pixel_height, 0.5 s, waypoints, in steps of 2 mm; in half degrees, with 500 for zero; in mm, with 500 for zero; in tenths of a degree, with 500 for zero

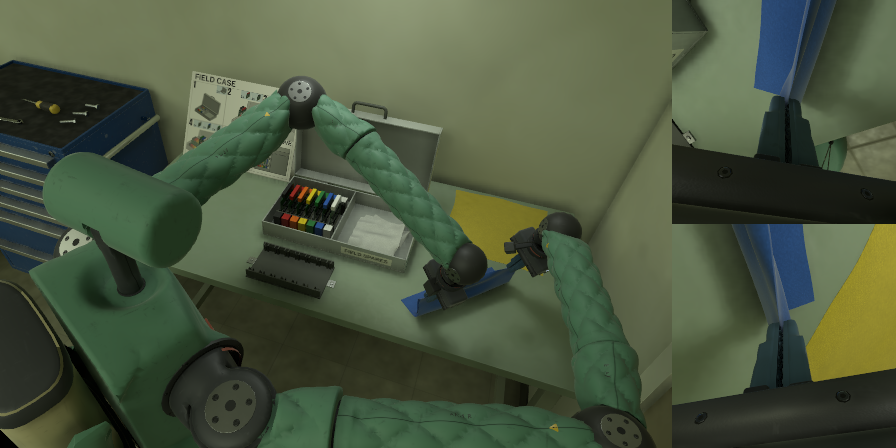R 497 897 817, -14 93 33, -37 -36 86, 2. L 261 898 713, -14 93 33, 37 36 -86, 2. Base. Camera 1835, 2 68 73, 100 -3 0

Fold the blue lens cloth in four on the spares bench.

R517281455515500507498 L434312455516500506498 B500500500
